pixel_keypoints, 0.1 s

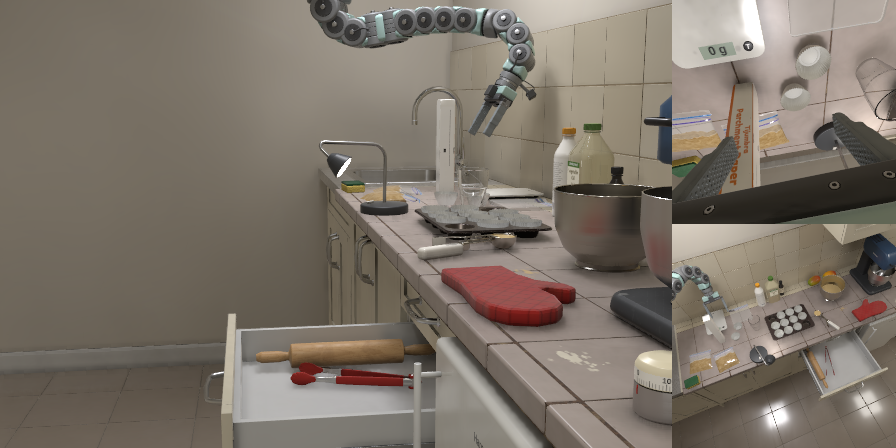R 438 -282 2350, -50 87 3, 20 15 -97, 110. Base. Camera 1236, -1 -99 -16

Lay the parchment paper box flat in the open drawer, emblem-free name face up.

R659313506632361503646363507 B500500500
